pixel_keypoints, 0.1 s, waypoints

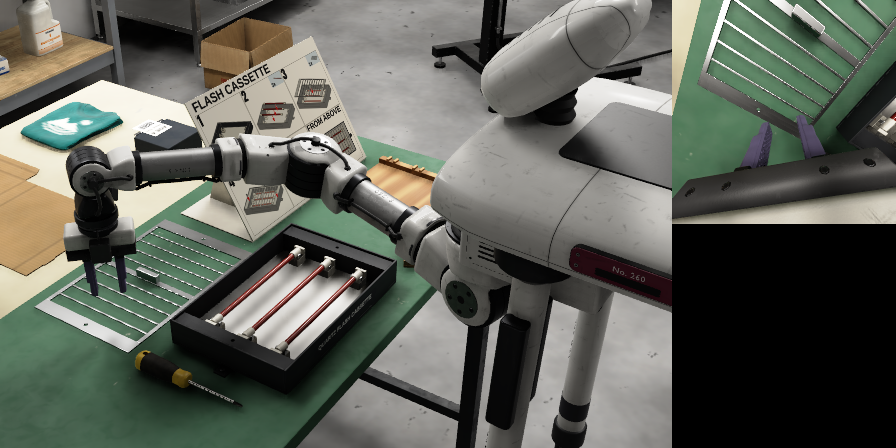R -388 105 1558, 0 84 54, 98 -11 17, 36. Base. Camera 1020, 0 -84 -54

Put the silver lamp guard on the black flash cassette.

R273485518267579514298567520 B500500500
